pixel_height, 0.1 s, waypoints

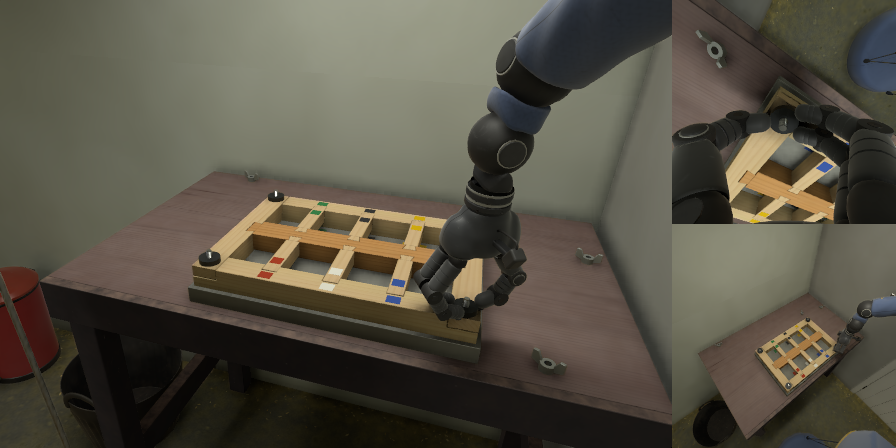R 206 422 570, 1 100 8, -97 2 -23, 27, tips 0 -27 159, 15 22 160, -15 22 160. Base. Camera 499, 1 45 89, 100 -3 0

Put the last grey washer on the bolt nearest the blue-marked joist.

R465303085500500500511t500493500i500508500m500507500 B500500500
